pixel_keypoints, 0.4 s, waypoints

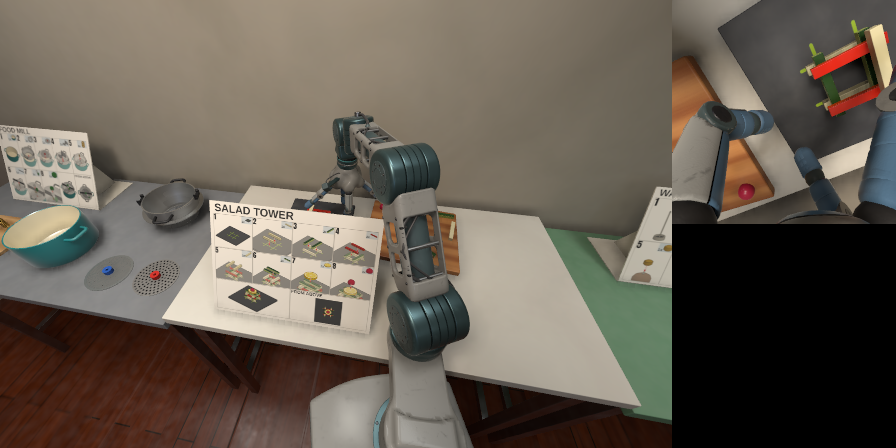R 32 -60 868, 0 70 71, -12 -71 70, 37, tips 0 -27 158, 124 0 138, 0 29 158, -124 0 138. Base. Camera 669, 0 -71 -71

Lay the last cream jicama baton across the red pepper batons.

R542432491541483497534471486t500504499i497500502m500493498r503500503 B500500500
